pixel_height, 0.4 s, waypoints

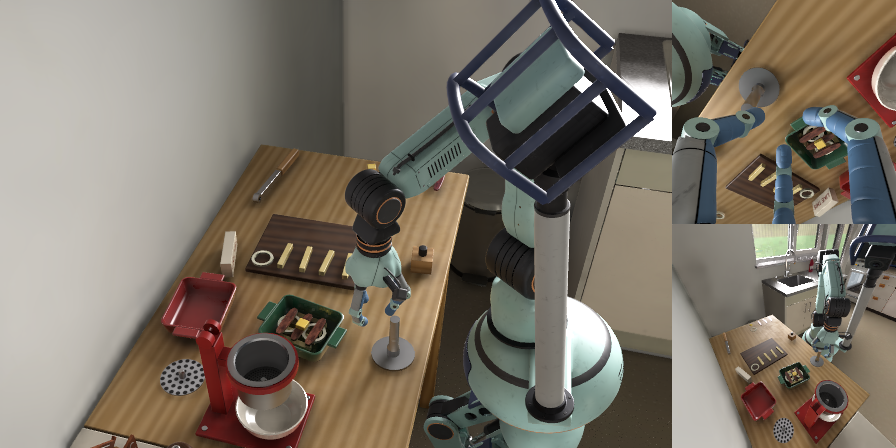R 52 960 901, 0 100 0, -100 0 6, 45, tips 0 -31 146, 26 15 146, -26 15 146. Base. Camera 1122, -1 64 76, 100 1 0

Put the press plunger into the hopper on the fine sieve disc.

R396304138500500499501t500500500i501500500m500500500
